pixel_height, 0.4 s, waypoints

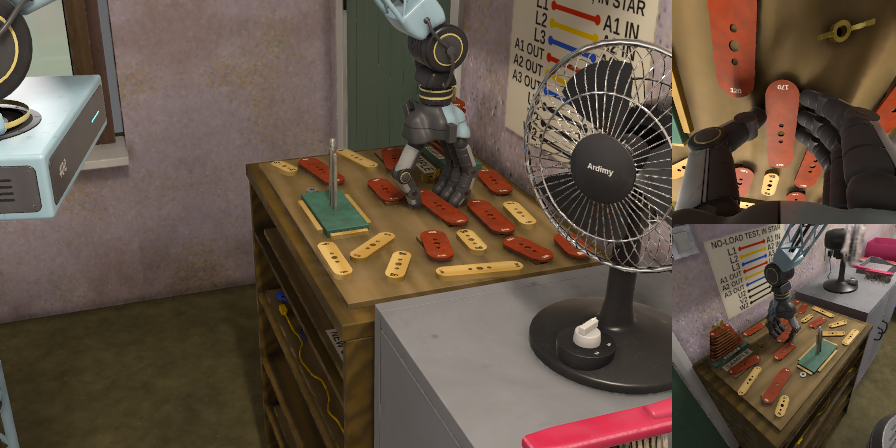R 170 607 1431, 1 100 1, 92 -1 40, 41, tips 0 -36 176, 30 28 178, 0 28 178, -30 29 178. Camera 642, -1 42 91, 100 1 0

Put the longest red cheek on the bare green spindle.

R432189043501500499483t500509498i500497499m500497499r500497499
